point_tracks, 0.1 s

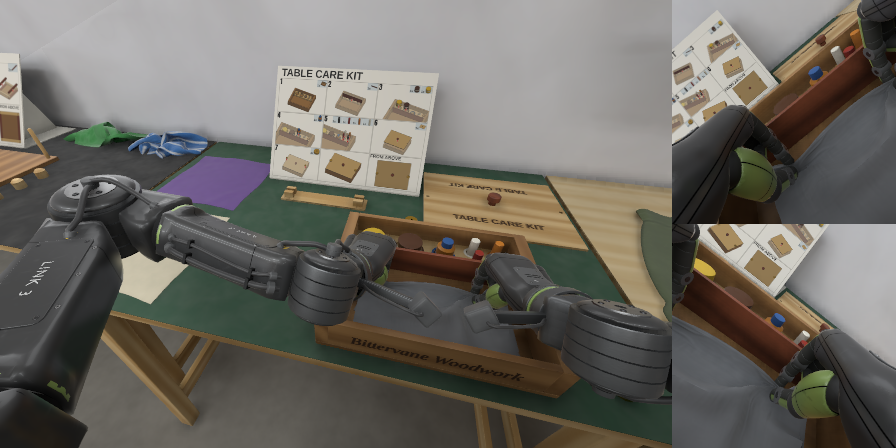R 234 117 473, -3 52 85, 11 -85 52, 0, tips 16 41 125, 17 55 125, 7 45 63, -10 43 56, -22 41 51. L 79 94 500, 19 56 81, -39 80 -46, 0, tips 15 -38 123, 17 -52 124, 6 -45 63, -10 -43 56, -22 -42 51. Base. Camera 417, 0 -78 -63
0: (519.4, 265.6, 0.371)
1: (478.2, 300.3, 0.468)
2: (476.5, 288.4, 0.478)
3: (0.016, 0.041, 0.125)
4: (0.017, 0.055, 0.125)
5: (0.007, 0.045, 0.063)
6: (-0.010, 0.043, 0.056)
7: (-0.022, 0.041, 0.051)
10: (374.9, 242.0, 0.403)
11: (378.4, 282.2, 0.495)
12: (382.0, 272.0, 0.505)
13: (0.015, -0.038, 0.123)
14: (0.017, -0.052, 0.124)
15: (0.006, -0.045, 0.063)
16: (-0.010, -0.043, 0.056)
17: (-0.022, -0.042, 0.051)
base: (0.000, 0.000, 0.000)

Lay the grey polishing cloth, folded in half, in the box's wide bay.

0: (518.2, 265.1, 0.375)
1: (477.8, 299.6, 0.473)
2: (476.1, 287.9, 0.483)
3: (0.018, 0.072, 0.110)
4: (0.021, 0.028, 0.112)
7: (-0.021, 0.041, 0.051)
10: (374.8, 241.3, 0.409)
11: (378.2, 281.2, 0.501)
12: (381.8, 271.2, 0.510)
13: (0.018, -0.064, 0.112)
14: (0.022, -0.028, 0.111)
16: (-0.010, -0.042, 0.057)
